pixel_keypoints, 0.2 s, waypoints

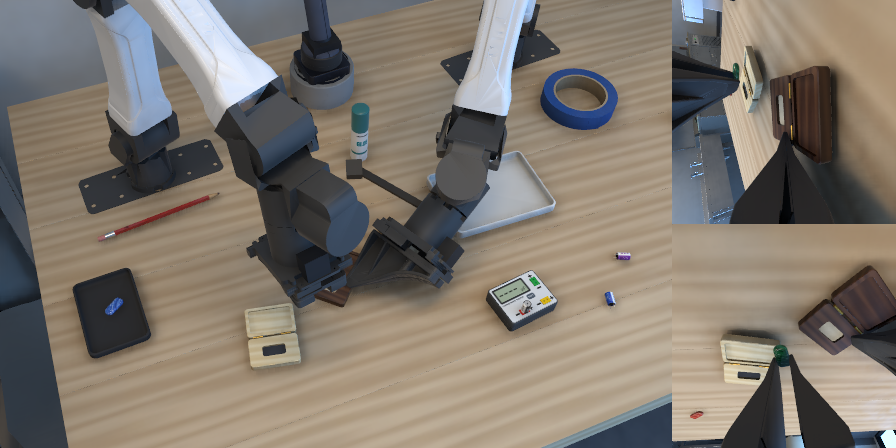R -55 72 885, 11 75 65, 85 -41 33, 12. L 20 69 928, -61 79 0, 39 30 87, 0. Camera 794, 0 -61 -79

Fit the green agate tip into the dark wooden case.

R455464508467582509482562511 L572468499518582500512577500
